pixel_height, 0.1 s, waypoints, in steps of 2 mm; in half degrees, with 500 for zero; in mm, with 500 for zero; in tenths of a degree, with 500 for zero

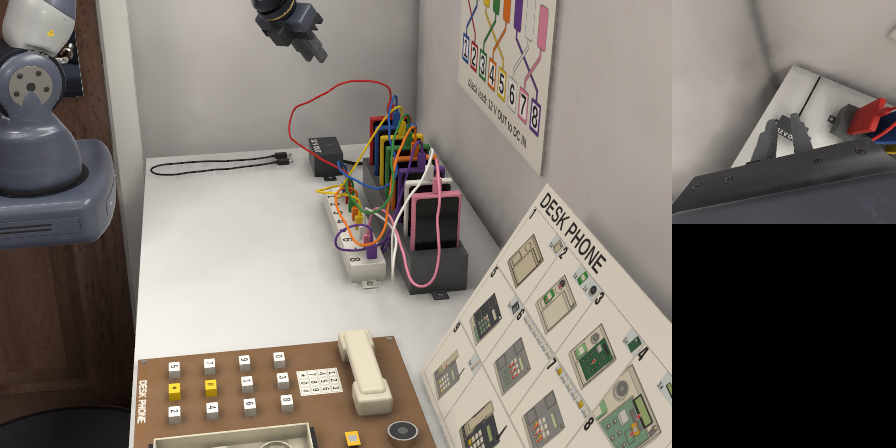R -45 503 1731, 46 78 43, 77 -11 -63, 21. Base. Camera 1535, 0 44 90, 100 1 0

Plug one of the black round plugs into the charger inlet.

R292070499520533502500 B500500500
